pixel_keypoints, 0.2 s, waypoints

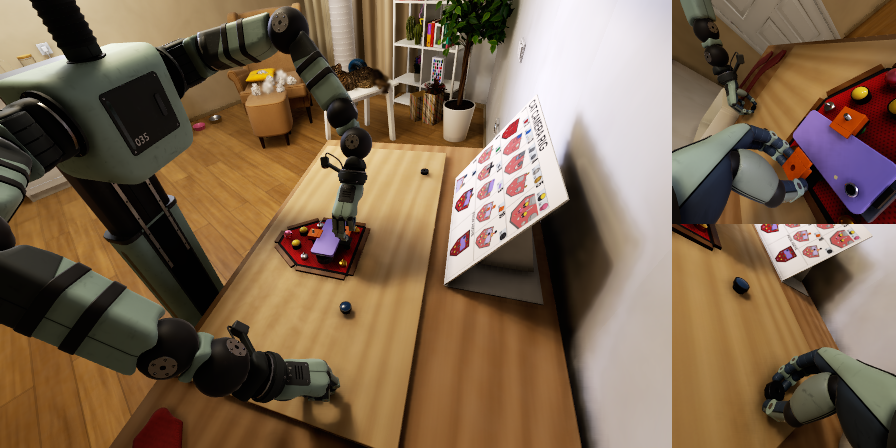R -37 285 540, 11 73 67, 98 -21 7, 20, tips 12 23 105, 20 56 106, 5 55 106, -8 35 53. L 23 14 751, 13 72 68, 34 -68 65, 25, tips 13 -19 104, 20 -58 105, 5 -57 105, -8 -35 51. Base. Camera 590, -11 -74 -66

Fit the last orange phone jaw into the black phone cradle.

R465698501469749501488741500t500501500i500499500m500498499r500499501 L502450502511503495507515509t500492499i499503500m500504499r500501501 B500500500
